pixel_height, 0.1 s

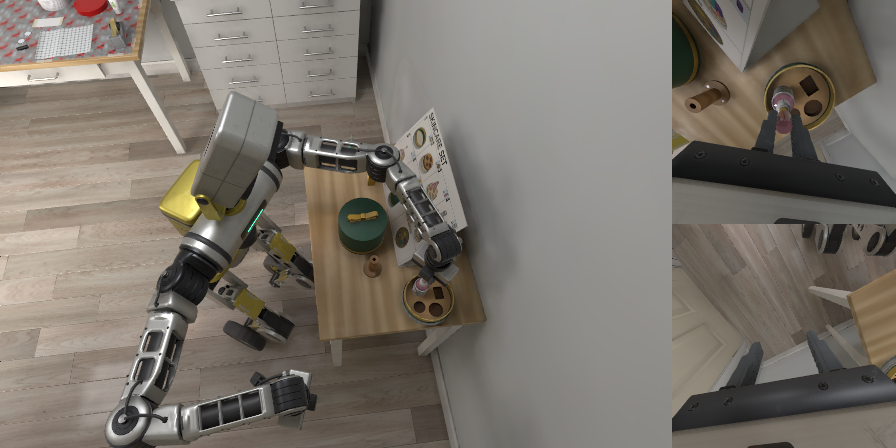R -95 1010 52, 0 100 0, 19 0 98, 62. L 247 1057 375, 0 100 0, 73 0 -68, 20. Base. Camera 1200, -1 89 46, 100 1 0

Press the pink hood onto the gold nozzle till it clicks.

R299401190 L426276142500500500480 B500500500
